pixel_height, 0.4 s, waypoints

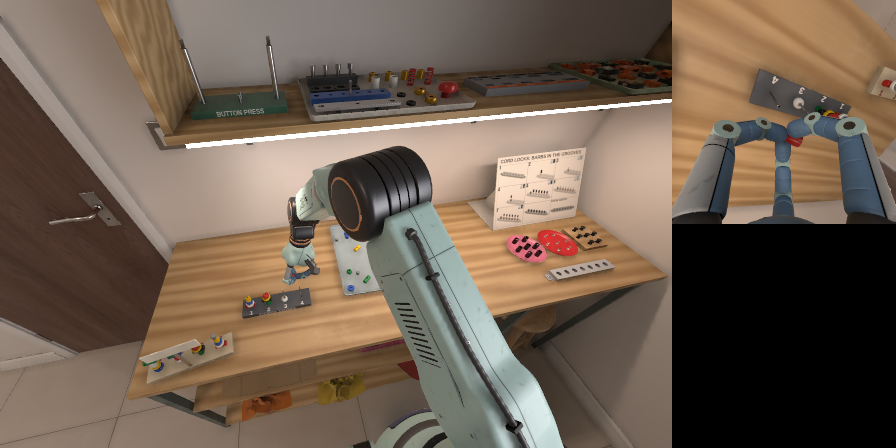R -128 669 426, -18 97 -18, -98 -20 -7, 5, tips 0 -5 131, 12 6 131, -12 5 131. Base. Camera 774, 0 71 71, 100 0 0

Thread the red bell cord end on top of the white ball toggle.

R299275103465558502495t500502499i493499496m506499496 B500500500
